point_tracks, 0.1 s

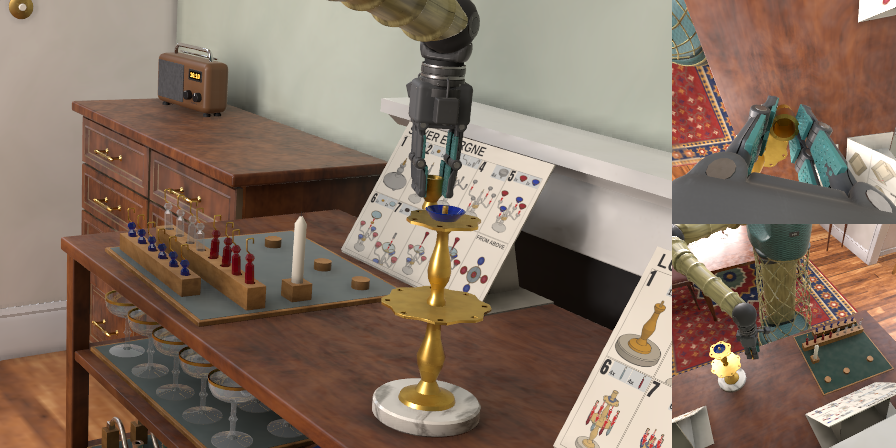R 141 -62 1635, -7 96 27, 99 3 15, 26. Base. Camera 657, 7 -96 -26
0: (439.6, 99.2, 1.603)
1: (416.4, 180.1, 1.631)
2: (447.3, 181.2, 1.638)
base: (0.000, 0.000, 0.000)

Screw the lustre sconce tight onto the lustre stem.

0: (447.6, 86.8, 1.558)
1: (433.1, 171.0, 1.585)
2: (445.8, 170.9, 1.593)
